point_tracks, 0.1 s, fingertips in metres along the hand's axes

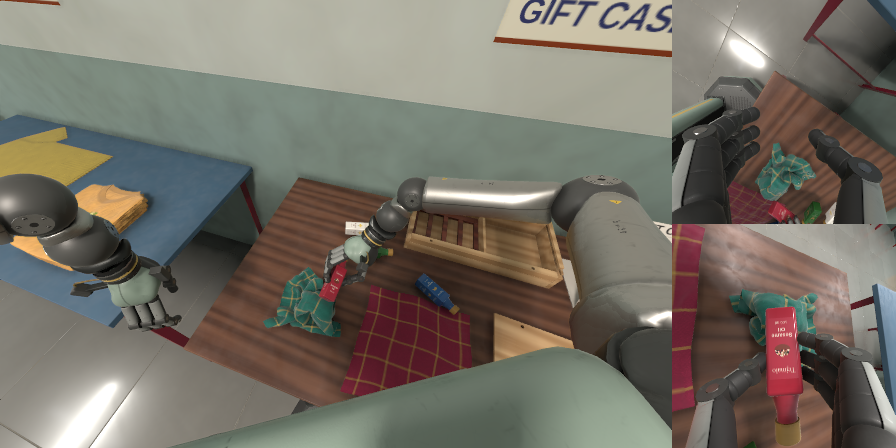R 3 149 679, -57 72 40, -82 -52 -23, 32, tips 0 -26 144, 23 24 146, 0 24 146, -23 24 146. L -369 174 531, 0 65 76, -20 -75 63, 56, tips 0 38 145, 23 -36 146, 0 -36 146, -23 -36 146. Base. Head -12 50. Camera 1534, 0 -64 -77
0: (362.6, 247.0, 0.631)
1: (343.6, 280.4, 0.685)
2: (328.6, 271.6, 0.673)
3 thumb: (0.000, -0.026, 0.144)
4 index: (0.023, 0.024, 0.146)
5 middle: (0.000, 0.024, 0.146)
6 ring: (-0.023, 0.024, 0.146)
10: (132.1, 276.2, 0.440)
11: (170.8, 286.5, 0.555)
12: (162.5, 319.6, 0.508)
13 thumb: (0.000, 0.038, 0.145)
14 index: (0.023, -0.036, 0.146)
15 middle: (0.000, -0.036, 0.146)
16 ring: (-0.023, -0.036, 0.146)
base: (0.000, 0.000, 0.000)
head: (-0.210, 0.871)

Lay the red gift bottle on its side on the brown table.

0: (362.1, 243.7, 0.648)
1: (341.4, 275.7, 0.698)
2: (331.6, 267.5, 0.699)
3 thumb: (0.000, -0.008, 0.139)
4 index: (0.023, 0.014, 0.143)
5 middle: (0.000, 0.014, 0.143)
6 ring: (-0.023, 0.014, 0.143)
10: (132.0, 276.2, 0.440)
11: (170.8, 286.6, 0.555)
12: (162.6, 319.4, 0.508)
